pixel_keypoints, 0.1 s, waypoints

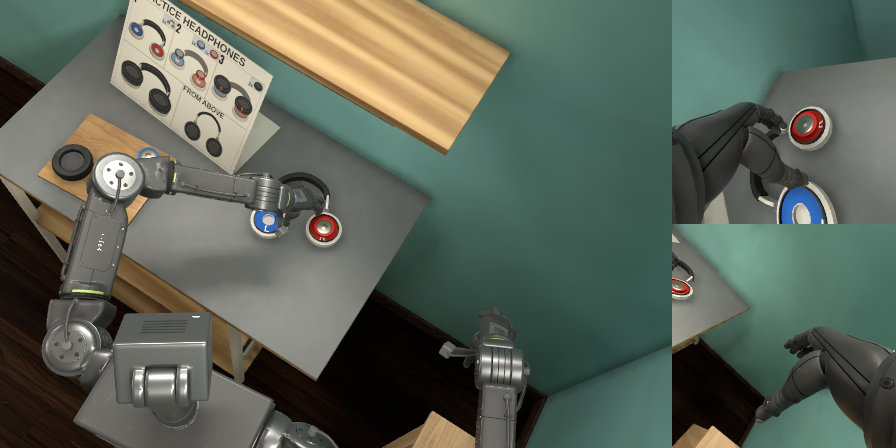R 259 212 1210, -12 41 91, 41 -81 42, 81, tips 13 -10 103, 18 89 104, 3 90 105, -11 90 102, -24 88 86. L -80 -16 1537, -11 41 90, -87 39 -29, 66, tips 13 0 105, 19 -78 105, 5 -79 106, -8 -34 55, -18 -33 50. Base. Camera 2341, 11 -41 -91

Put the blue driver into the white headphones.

R659641500629704500647633500 L444438501425488499457459503t500501500i500500500m500500500r500500500l500500500 B500500500
